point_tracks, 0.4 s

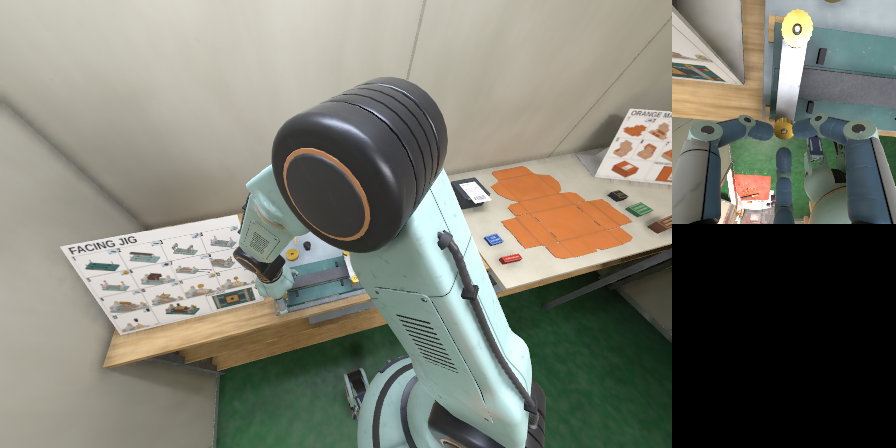R -157 207 654, 0 61 79, 99 14 -10, 27, tips 0 -21 132, 19 8 132, -19 11 133. Base. Camera 734, 0 -61 -79
0: (272.2, 276.6, 0.559)
1: (273.6, 292.5, 0.657)
2: (288.9, 295.2, 0.652)
3: (0.000, -0.021, 0.132)
4: (0.019, 0.008, 0.132)
5: (-0.019, 0.011, 0.133)
base: (0.000, 0.000, 0.000)

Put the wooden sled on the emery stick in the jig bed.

0: (270.9, 273.8, 0.546)
1: (272.2, 290.4, 0.644)
2: (288.5, 293.3, 0.639)
3: (0.000, -0.022, 0.133)
4: (0.020, 0.011, 0.132)
